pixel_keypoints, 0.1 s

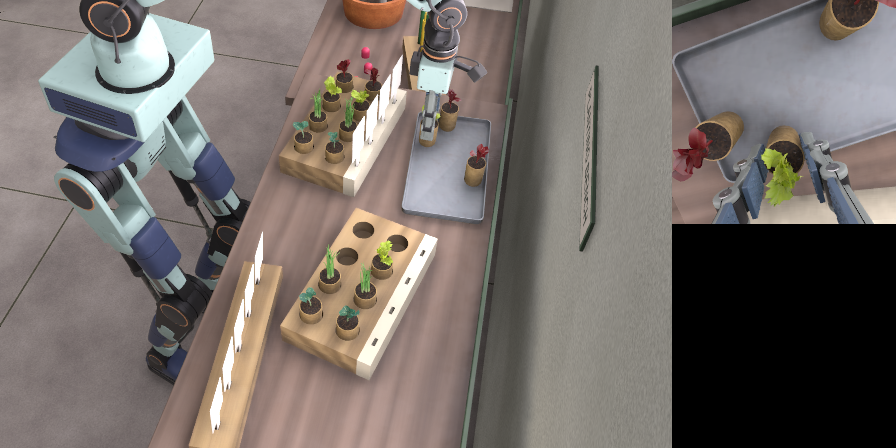R 195 -209 1503, 0 63 78, -26 75 -61, 36. Camera 1091, 0 -63 -77

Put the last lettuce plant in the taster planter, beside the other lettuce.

R598273490594329489591353492
